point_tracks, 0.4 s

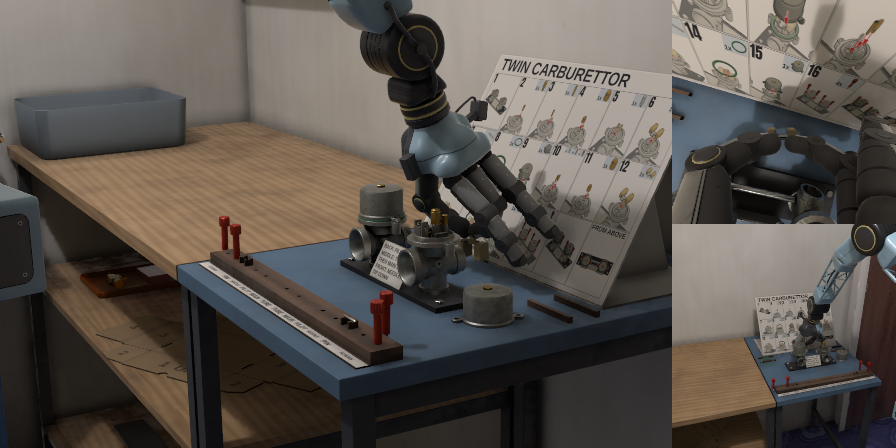R 181 12 1490, 36 84 40, 64 9 -76, 3, tips 0 -16 158, 30 107 171, 0 11 160, -30 98 175. Base. Camera 1232, -3 -97 -24
0: (441.9, 154.3, 1.442)
1: (464.7, 231.5, 1.499)
2: (477.6, 233.2, 1.481)
3: (0.000, -0.016, 0.158)
4: (0.030, 0.107, 0.171)
5: (0.000, 0.011, 0.160)
6: (-0.030, 0.098, 0.175)
base: (0.000, 0.000, 0.000)

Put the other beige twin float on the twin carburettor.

0: (442.0, 152.8, 1.442)
1: (465.7, 230.2, 1.498)
2: (476.7, 231.6, 1.483)
3: (0.000, -0.012, 0.156)
4: (0.030, 0.108, 0.170)
5: (0.000, 0.005, 0.158)
6: (-0.030, 0.094, 0.176)
